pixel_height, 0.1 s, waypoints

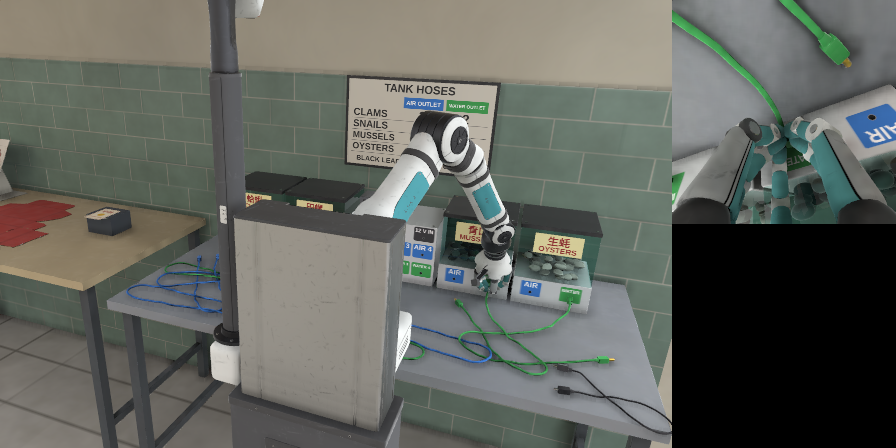R 478 697 1417, 15 90 42, 8 -43 90, 10, tips 0 -12 145, 12 -4 146, 12 7 144, -11 6 144, -3 -4 142. Base. Camera 751, 1 34 94, 100 -2 0

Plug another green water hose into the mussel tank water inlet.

R490283056500500499491t500504498i494502497m494501499r507500498l498502501 B500500500
